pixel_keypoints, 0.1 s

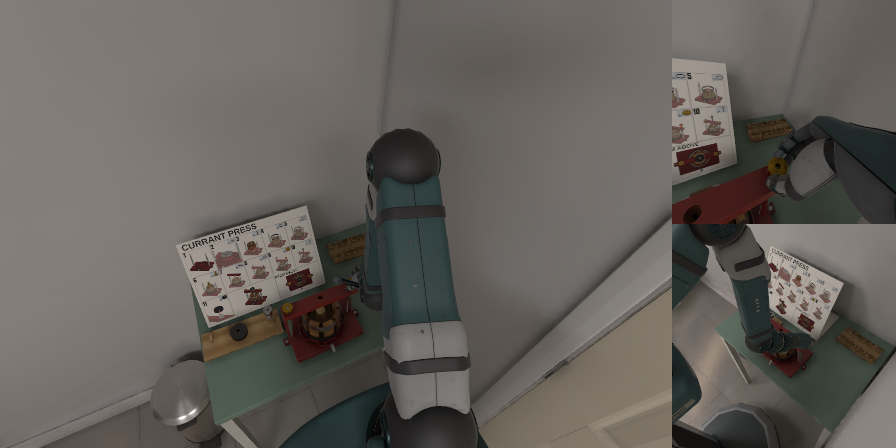R 47 170 950, -40 47 79, 44 -65 62, 21, tips 15 28 124, 24 65 126, 6 64 124. Base. Camera 1014, 0 -69 -72

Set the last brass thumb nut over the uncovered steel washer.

R535563501513590506517580496t502511497i498492497m500497499 B500500500
